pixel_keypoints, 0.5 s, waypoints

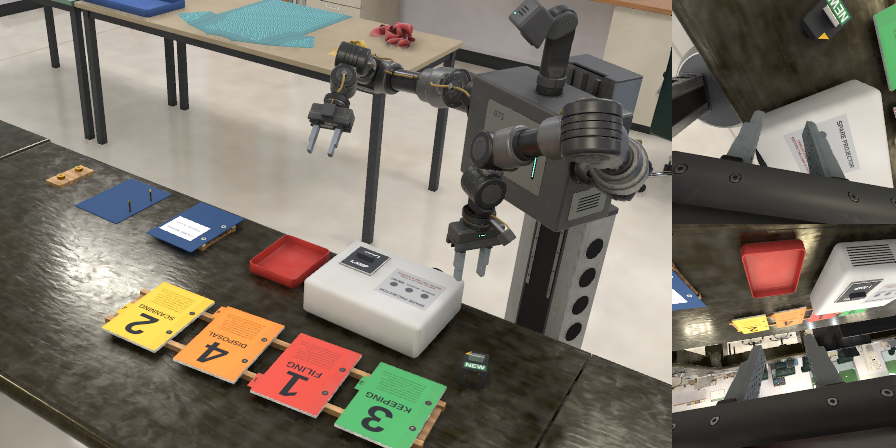R -39 -191 1993, -29 89 -35, 94 20 -27, 45. L 286 103 1669, -5 86 51, -93 14 -33, 45. Base. Camera 1085, 5 -86 -50

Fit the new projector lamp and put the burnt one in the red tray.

R506353464482414468507425480 L646545470631628464646607479 B500500500
